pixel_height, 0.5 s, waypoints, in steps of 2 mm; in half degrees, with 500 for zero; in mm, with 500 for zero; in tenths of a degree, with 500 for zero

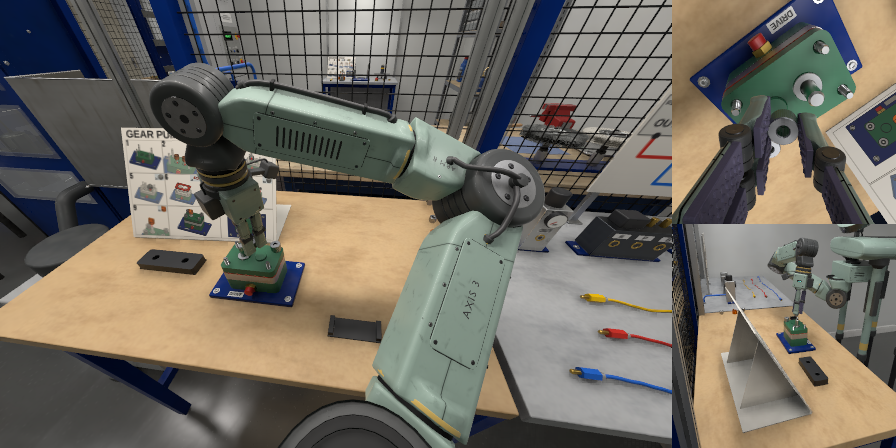R -168 297 320, -6 98 16, -74 -15 65, 19. Base. Camera 1294, 0 63 78, 100 0 0

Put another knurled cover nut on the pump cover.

R219244493482471491481
